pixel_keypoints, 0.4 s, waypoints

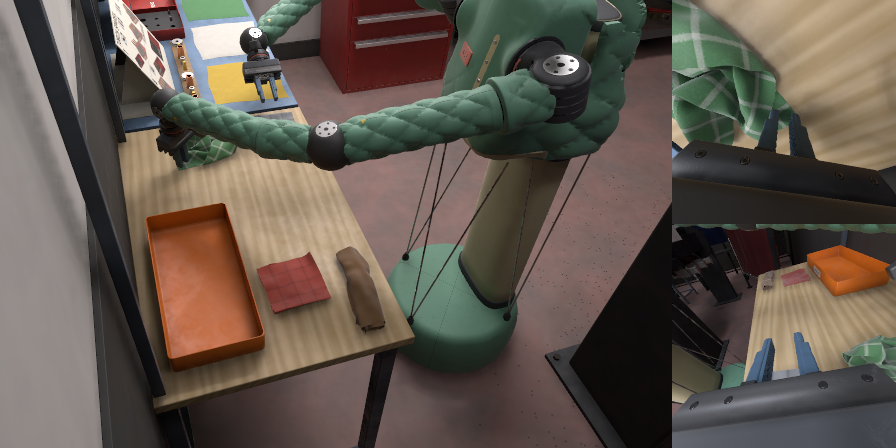R -200 -379 1752, 26 90 -34, -95 18 -25, 28. L -455 -187 1732, -2 64 77, -46 68 -57, 16. Base. Camera 2011, 5 -69 -72

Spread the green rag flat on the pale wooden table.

R424261500440308500425311500 L339361504344412504351401504 B500500500
